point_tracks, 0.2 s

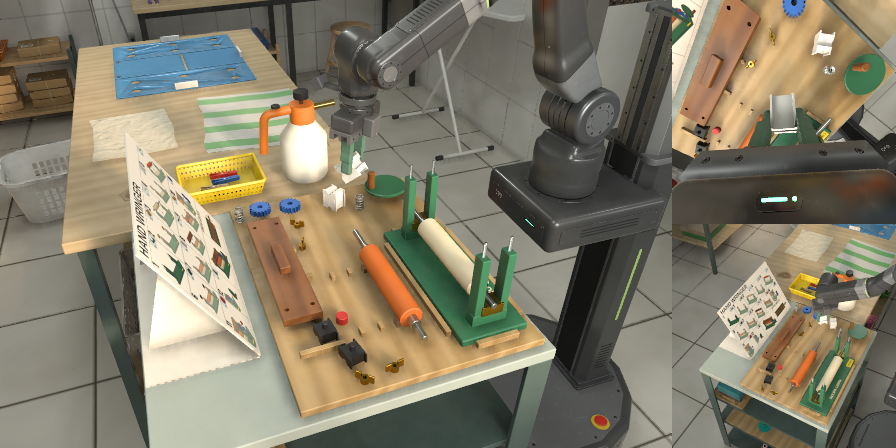R 31 -119 1115, -5 79 61, 51 -50 70, 31. Base. Camera 741, -2 -82 -57
0: (355.5, 106.5, 1.042)
1: (344.4, 168.0, 1.098)
2: (357.2, 156.9, 1.133)
base: (0.000, 0.000, 0.000)

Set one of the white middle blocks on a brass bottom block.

0: (353.8, 94.3, 1.034)
1: (353.6, 155.3, 1.094)
2: (357.5, 150.7, 1.109)
